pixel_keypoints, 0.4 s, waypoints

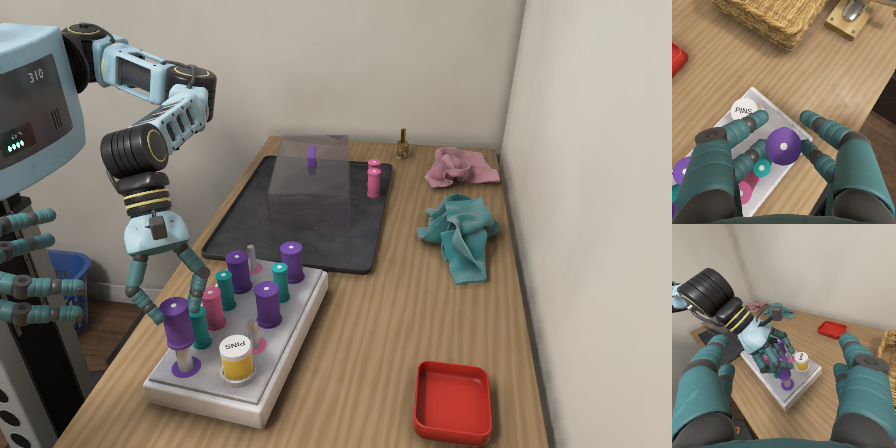R -314 43 612, 78 -9 61, 54 57 -61, 112, tips 19 -66 131, 19 66 131, -19 66 131, -19 -66 131. L -225 116 758, 22 97 6, -91 23 -35, 32, tips 19 24 131, 19 -24 131, -19 -25 131, -19 25 131. Base. Camera 682, -1 -85 -53

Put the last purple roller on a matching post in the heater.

R113580500 L318502504319636503359619505t500500500i500500500m500519494r500482495 B500500500
